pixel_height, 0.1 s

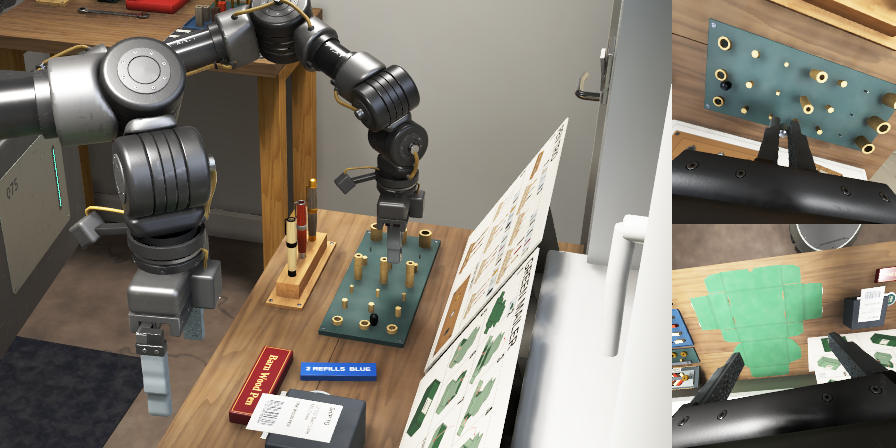R -150 640 836, 0 100 0, 14 0 99, 110. L 102 933 1522, 1 100 0, 19 0 98, 12. Base. Camera 1022, 0 50 87, 100 -1 0

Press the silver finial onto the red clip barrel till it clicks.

R176362383 L385222142500502501488 B500500500
